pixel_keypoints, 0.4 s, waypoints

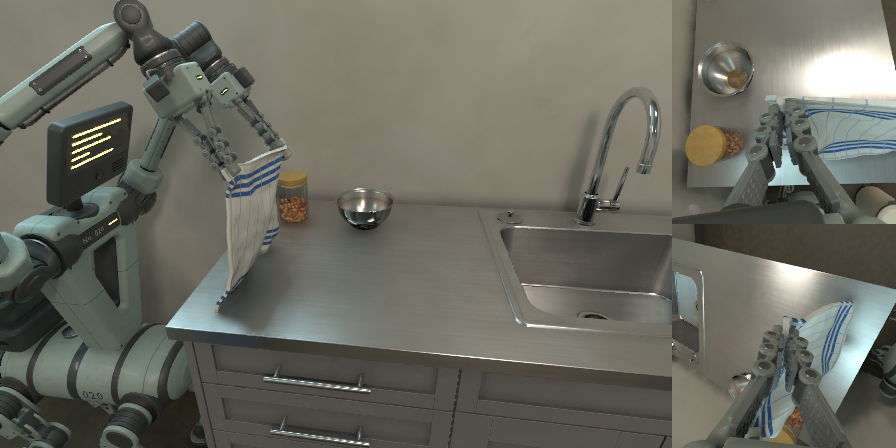R -179 -94 681, 47 82 32, -87 36 34, 2. L -130 -173 873, 60 73 33, -4 44 -90, 4. Camera 1406, -2 -90 -44

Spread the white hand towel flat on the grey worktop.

R404378525443473529433477526 L435356526470425525472420518
